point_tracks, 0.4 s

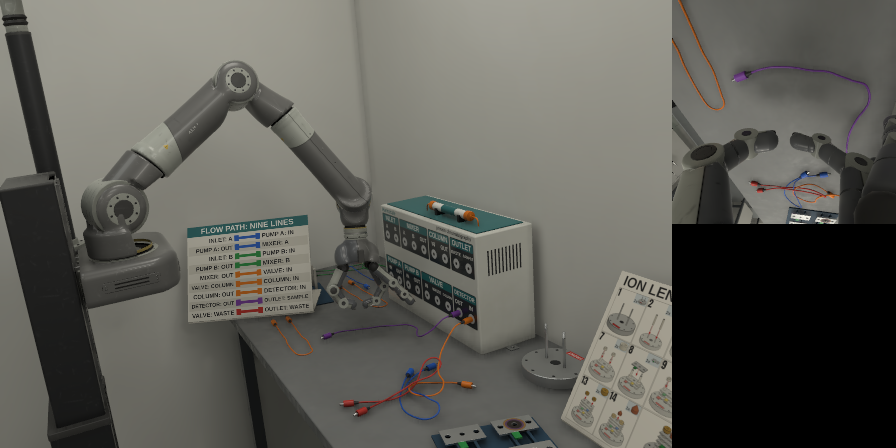R 60 210 1572, 6 100 7, 99 -7 15, 13, tips 0 -19 158, 30 124 157, 0 17 160, -30 125 157. Base. Camera 689, -11 -96 -25
0: (355.9, 259.0, 1.565)
1: (352.1, 306.7, 1.570)
2: (365.0, 305.5, 1.575)
3: (0.000, -0.019, 0.158)
4: (0.030, 0.124, 0.157)
5: (0.000, 0.017, 0.160)
6: (-0.030, 0.125, 0.157)
base: (0.000, 0.000, 0.000)

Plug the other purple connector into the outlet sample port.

0: (338.2, 262.3, 1.592)
1: (334.0, 307.7, 1.612)
2: (345.1, 308.9, 1.595)
4: (0.030, 0.125, 0.157)
